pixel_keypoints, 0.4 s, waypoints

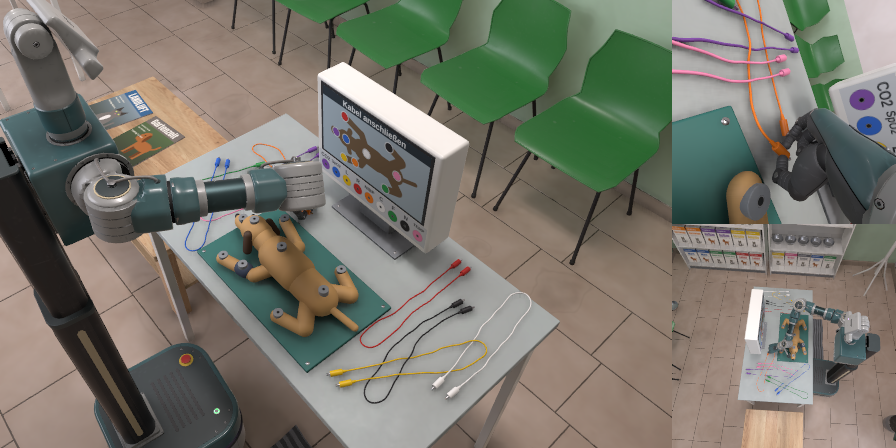R -76 -30 1646, 31 74 60, 39 -67 63, 3, tips 18 33 106, 18 58 108, 6 45 63, -10 43 56, -22 42 51. Base. Camera 1209, 0 -67 -74

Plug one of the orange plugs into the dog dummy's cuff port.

R460440493476488500477482497t500505496i501493496m500500500r500500500l500500500
